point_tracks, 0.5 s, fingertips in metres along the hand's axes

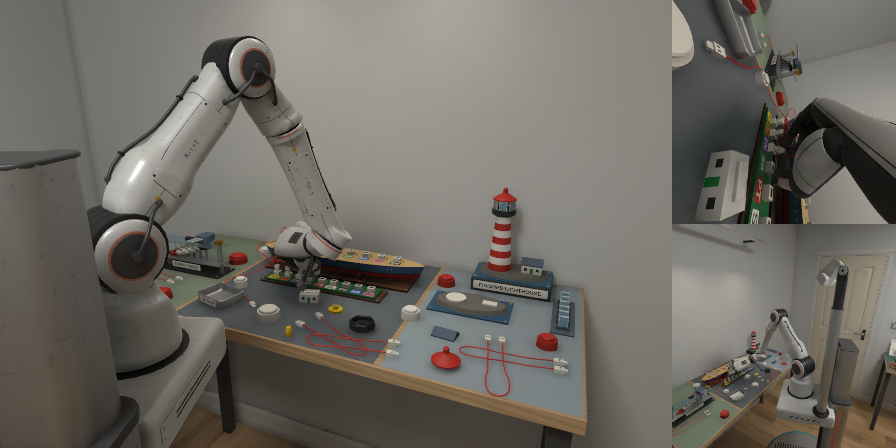R -94 125 1311, 17 50 85, -83 -38 40, 4, tips 24 48 154, 25 85 156, 9 61 104, -14 57 93, -30 55 84. Base. Camera 534, -2 -96 -29
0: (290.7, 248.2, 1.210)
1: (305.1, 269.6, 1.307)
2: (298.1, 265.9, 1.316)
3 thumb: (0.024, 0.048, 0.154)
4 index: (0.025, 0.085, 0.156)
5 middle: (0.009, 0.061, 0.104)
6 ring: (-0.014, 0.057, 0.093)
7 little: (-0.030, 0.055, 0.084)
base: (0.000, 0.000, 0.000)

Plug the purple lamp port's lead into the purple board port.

0: (289.7, 248.1, 1.212)
1: (303.6, 269.1, 1.309)
2: (297.8, 266.1, 1.317)
3 thumb: (0.027, 0.068, 0.146)
4 index: (0.029, 0.067, 0.147)
5 middle: (0.009, 0.061, 0.096)
6 ring: (-0.014, 0.058, 0.085)
7 little: (-0.029, 0.057, 0.077)
